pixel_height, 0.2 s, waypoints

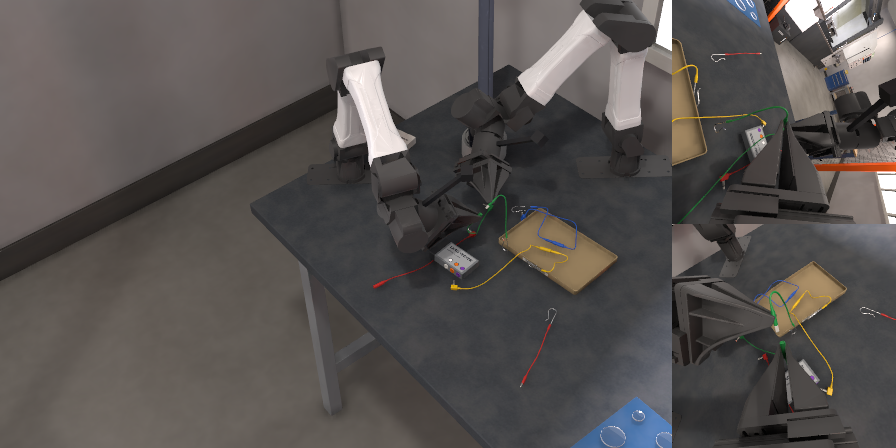R 160 1217 1219, 71 67 22, 27 4 -96, 6. L 194 1192 1240, -26 35 -90, -74 -67 -4, 4. Camera 1343, -6 70 71, 100 9 0

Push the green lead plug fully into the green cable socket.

R477216127498501500494 L492198151500499502496
